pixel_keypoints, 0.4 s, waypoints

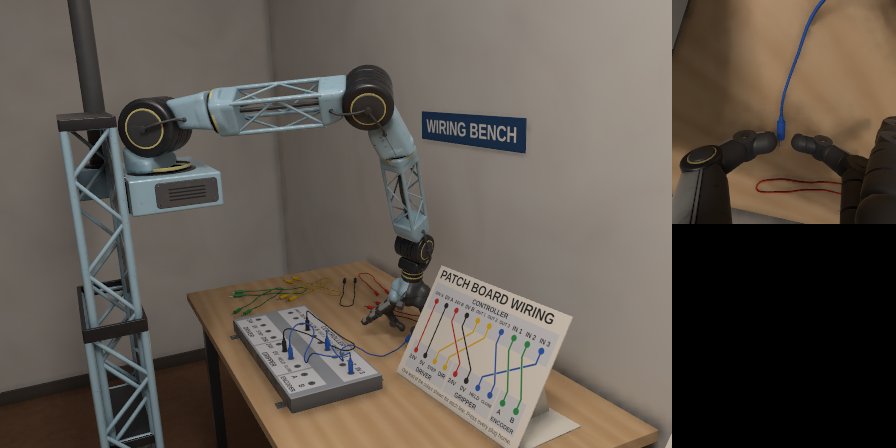R 208 310 1757, -2 91 42, -88 -21 42, 17, tips 0 -21 158, 30 123 158, 0 19 161, -30 122 159. Base. Camera 765, -5 -97 -24

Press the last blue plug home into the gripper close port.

R573609501577665500563659502t500500500i500501499m500500500r500504497 B500500501
